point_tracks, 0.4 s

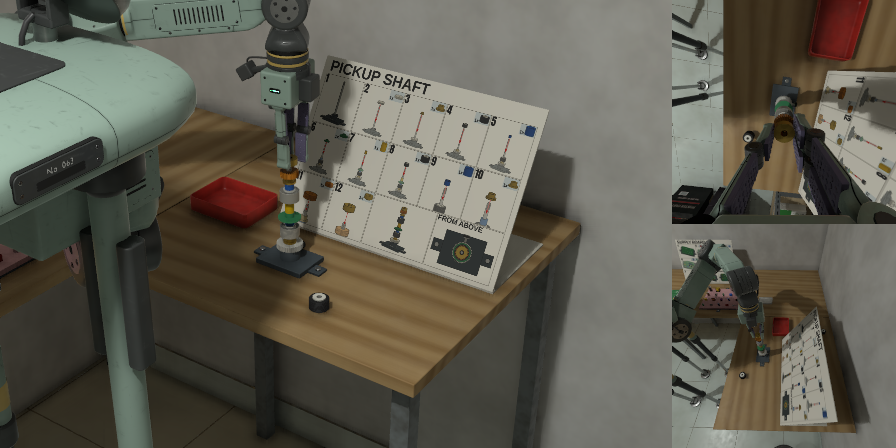R -74 -111 1760, -1 87 49, 43 -44 79, 24. Base. Camera 953, 1 -88 -48
0: (287.1, 80.7, 1.702)
1: (281.7, 157.5, 1.743)
2: (294.6, 146.8, 1.777)
base: (0.000, 0.000, 0.000)

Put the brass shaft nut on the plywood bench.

0: (290.4, 70.3, 1.690)
1: (288.2, 145.0, 1.741)
2: (294.6, 140.2, 1.756)
